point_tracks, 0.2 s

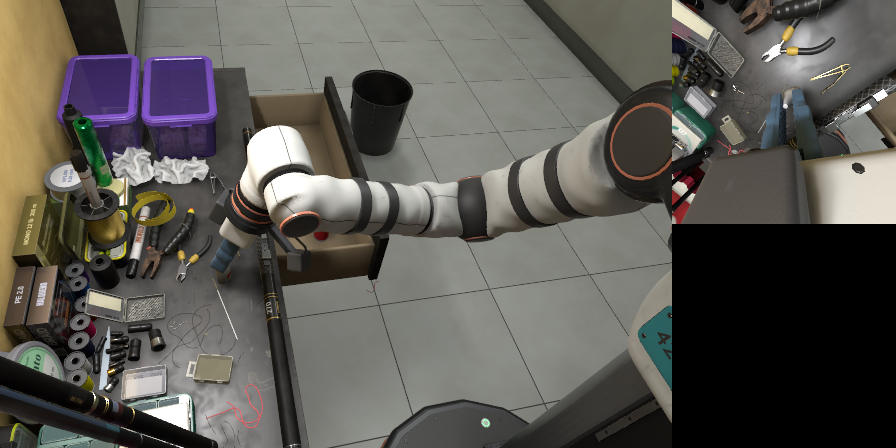R -162 52 682, -47 58 66, 25 -63 74, 12. Camera 1344, 10 -63 -77
0: (251.4, 208.4, 0.603)
1: (216.2, 267.2, 0.671)
2: (225.7, 252.0, 0.694)

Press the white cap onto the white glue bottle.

0: (249.8, 205.6, 0.600)
1: (216.3, 264.2, 0.669)
2: (224.3, 251.7, 0.688)
